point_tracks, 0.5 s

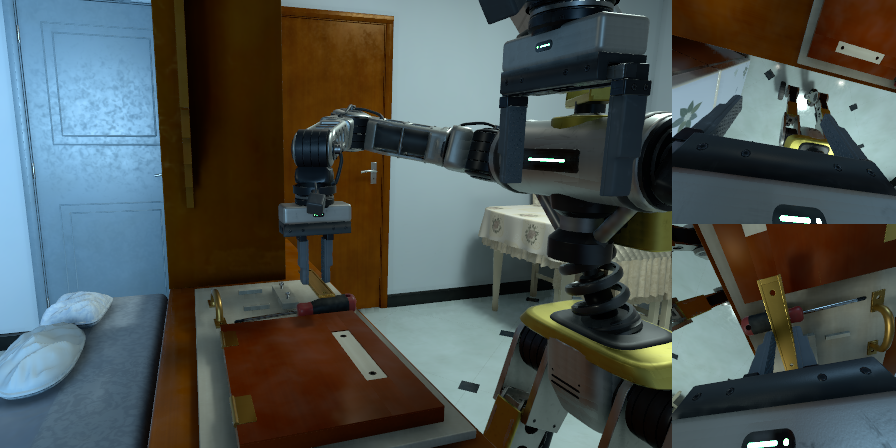R -35 86 771, 0 98 18, -96 5 -29, 25. L 194 -43 407, 0 98 17, -30 -17 94, 110. Base. Camera 298, 0 -98 -17
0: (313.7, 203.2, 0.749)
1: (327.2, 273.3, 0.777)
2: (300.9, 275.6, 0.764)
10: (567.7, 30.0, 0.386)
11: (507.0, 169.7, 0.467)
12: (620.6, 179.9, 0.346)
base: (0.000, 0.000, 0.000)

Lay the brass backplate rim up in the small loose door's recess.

0: (325.1, 216.5, 0.628)
1: (332.0, 300.0, 0.652)
2: (318.3, 301.4, 0.647)
10: (568.1, 30.1, 0.385)
11: (507.2, 169.8, 0.467)
12: (620.9, 180.2, 0.345)
